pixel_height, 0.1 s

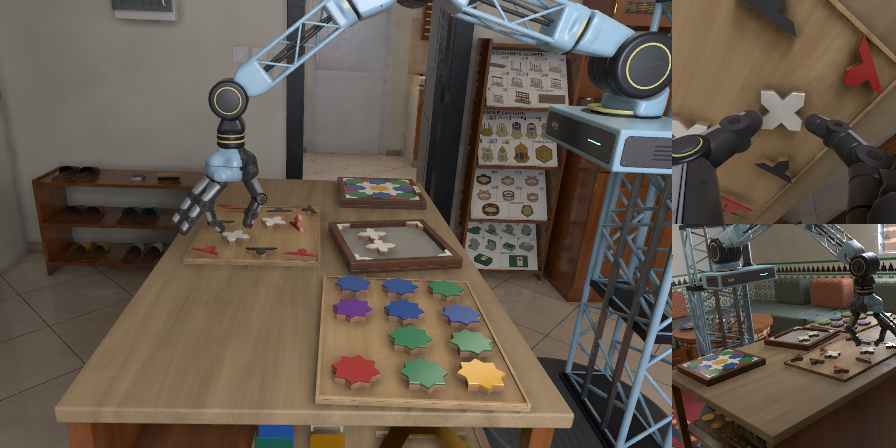R -219 412 1111, 0 100 0, -84 0 -55, 43, tips 0 -35 176, 30 124 157, 0 32 178, -30 125 157. Base. Camera 466, 1 34 94, 100 -4 0

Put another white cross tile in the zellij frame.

R233226042500501500486t500508500i500500500m500492500r500499501
